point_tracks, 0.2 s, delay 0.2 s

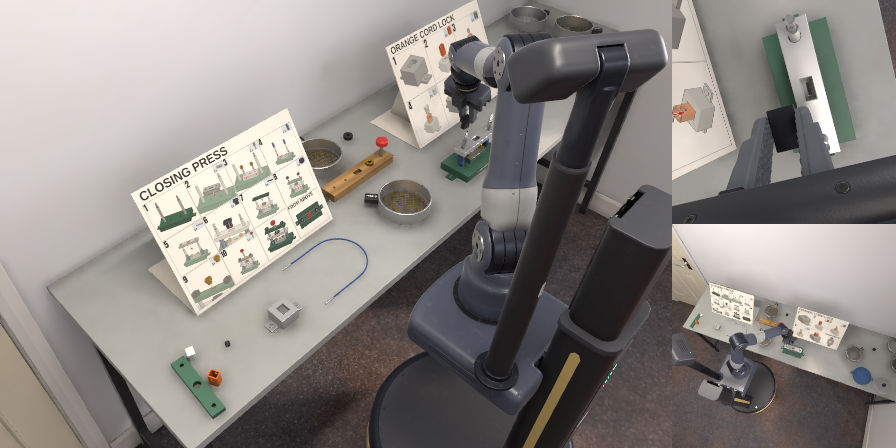R 347 -285 1567, 20 48 85, 72 52 -46, 21. Base. Camera 1060, 0 -71 -71
0: (466.3, 83.5, 1.465)
1: (460.4, 111.1, 1.577)
2: (473.4, 117.9, 1.558)
base: (0.000, 0.000, 0.000)

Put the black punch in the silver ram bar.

0: (474.3, 93.6, 1.481)
1: (473.1, 118.9, 1.592)
2: (483.7, 124.1, 1.575)
